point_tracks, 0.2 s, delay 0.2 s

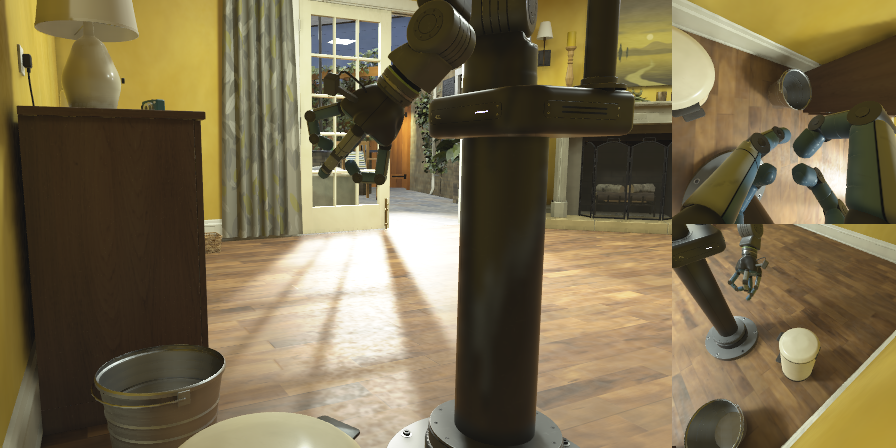R -15 -83 806, -63 68 37, 23 -29 93, 7, tips 0 0 146, 23 0 108, 0 24 108, -23 0 108. Camera 729, 0 -99 -13
0: (376.9, 109.3, 0.762)
1: (323.3, 170.8, 0.794)
2: (327.7, 167.3, 0.819)
3: (0.000, 0.000, 0.146)
4: (0.023, 0.000, 0.108)
5: (0.000, 0.024, 0.108)
6: (-0.023, 0.000, 0.108)

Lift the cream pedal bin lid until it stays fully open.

0: (388.4, 155.1, 0.772)
1: (336.3, 217.8, 0.788)
2: (331.7, 209.0, 0.811)
4: (0.023, 0.000, 0.109)
5: (0.000, 0.023, 0.109)
